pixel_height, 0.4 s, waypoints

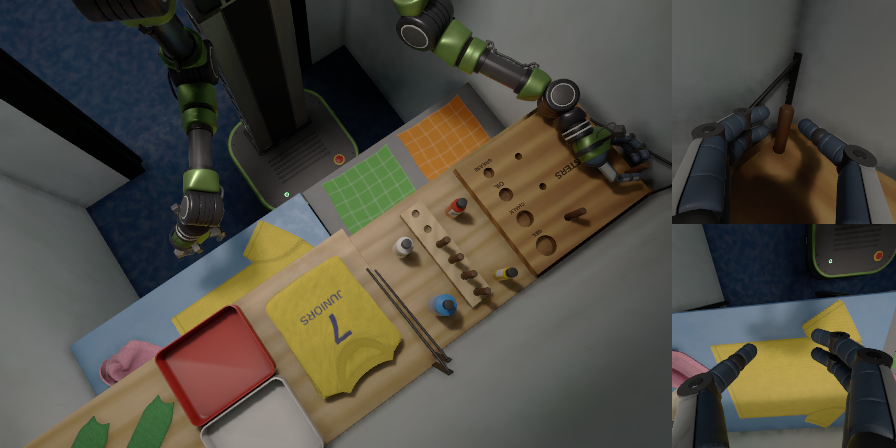R -350 1174 175, 0 100 0, 82 0 57, 60, tips 0 -39 145, 12 38 146, -12 38 146. L 671 977 319, 92 19 -35, -34 -6 -94, 31, tips 0 25 145, 12 -24 147, -12 -24 146. Base. Camera 1376, 0 98 19, 100 0 0

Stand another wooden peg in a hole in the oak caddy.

R203242202500500500501t500500500i500500500m500500500 L588164465520515531499t500501500i500500500m500500500 B500500500
